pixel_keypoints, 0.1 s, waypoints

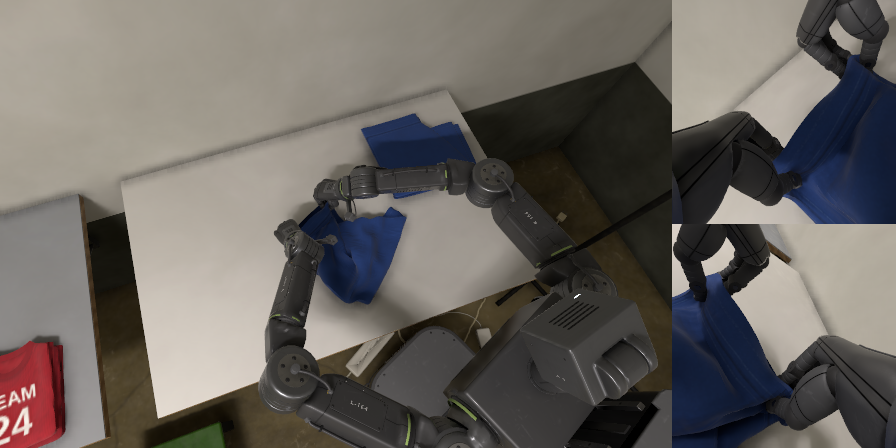R -32 -52 1136, -4 39 92, -94 -33 10, 1, tips 13 25 103, 18 39 104, 3 38 105, -11 38 102, -23 70 92. L -114 40 1095, -4 35 93, 50 82 -29, 0, tips 14 -26 103, 17 -38 104, 4 -37 105, -10 -38 102, -24 -73 93. Base. Camera 1080, 1 -40 -92

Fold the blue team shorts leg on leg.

R488442499490472500485470499t506540476i496477485m502487492r500500500l500500500 L455497499460525499456516499t505461477i497522486m501511493r500499500l500499500 B500500500
